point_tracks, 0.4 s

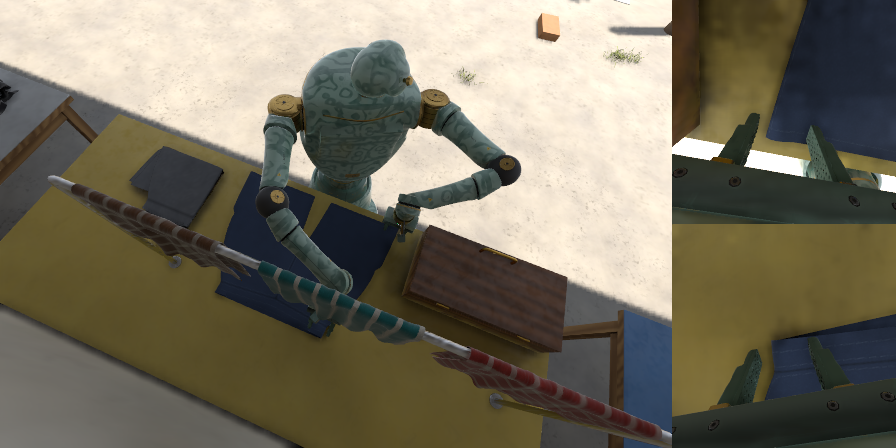R -52 334 978, -26 81 53, -92 -37 10, 54. L 218 24 1140, -5 40 91, -92 -37 11, 55. Base. Camera 1073, 6 -40 -92
0: (328.3, 302.1, 0.914)
1: (329.4, 331.7, 0.974)
2: (308.3, 322.4, 0.981)
10: (401.2, 215.9, 1.031)
11: (383.6, 225.7, 1.144)
12: (402.5, 233.1, 1.136)
base: (0.000, 0.000, 0.000)

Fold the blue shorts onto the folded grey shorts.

0: (327.9, 302.3, 0.916)
1: (329.1, 331.9, 0.976)
2: (308.0, 322.6, 0.983)
10: (400.7, 216.5, 1.037)
11: (383.3, 226.3, 1.151)
12: (402.1, 233.7, 1.143)
